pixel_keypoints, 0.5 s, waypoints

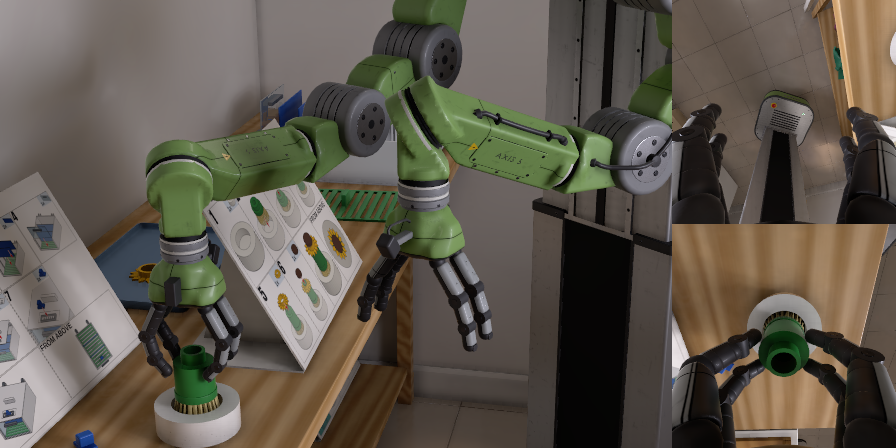R -185 180 1451, 3 94 34, 96 7 -26, 44, tips 20 -30 145, 18 30 145, -18 29 145, -18 -30 146. L 105 116 1351, 3 94 34, -81 -18 56, 126, tips 18 74 147, 18 -74 147, -18 -74 147, -18 74 147. Base. Camera 757, -3 -94 -34

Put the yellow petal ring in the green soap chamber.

R349548494331673495380681494t499498501i500503501m500503501r500498500 L586504500536621500638664499 B500500500
